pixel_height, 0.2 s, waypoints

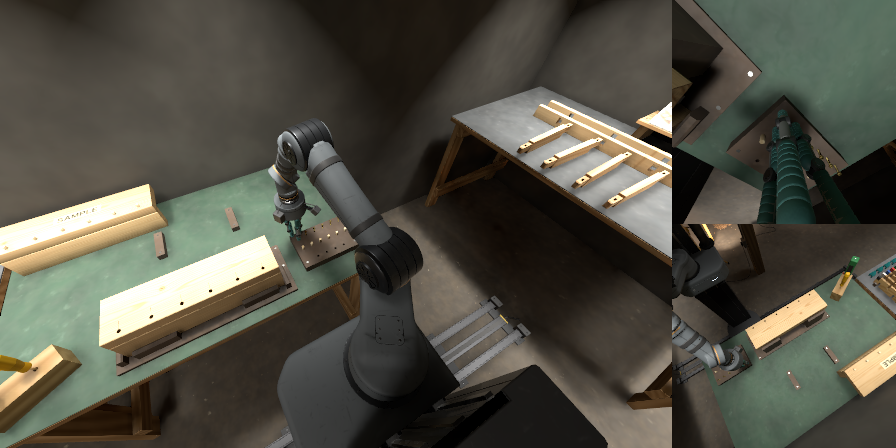R -149 808 595, 1 100 0, -48 1 88, 20. Base. Camera 866, 0 78 62, 100 0 0

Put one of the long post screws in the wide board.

R296233056500500500500
